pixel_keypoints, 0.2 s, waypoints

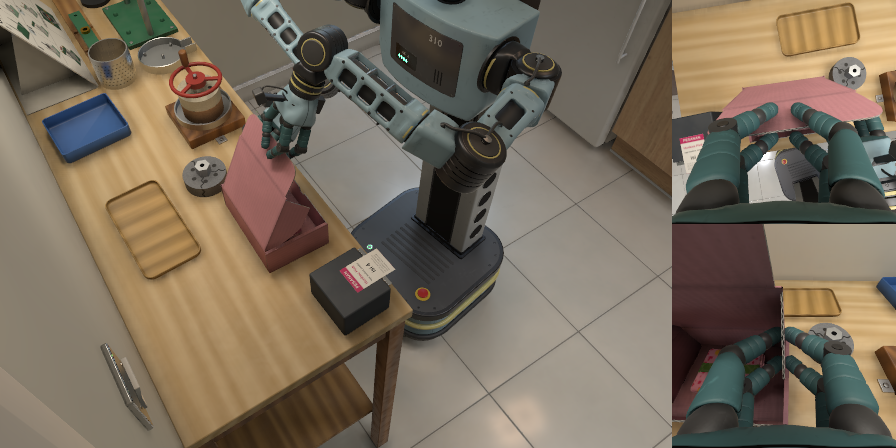R -183 -146 1282, -72 69 12, -56 -67 50, 0, tips 19 -7 130, 19 7 130, -19 7 130, -19 -6 131. L -110 -143 1142, -40 68 62, -39 -74 56, 12, tips 19 15 131, 19 -14 131, -19 -14 131, -19 14 131. Base. Camera 1070, -2 -59 -81

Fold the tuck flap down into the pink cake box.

R453337500416400500411391500t500507497i500490496m500488495r500512494 L481317526446379516453399514t500500500i500499501m500500500r500500500 B500500500
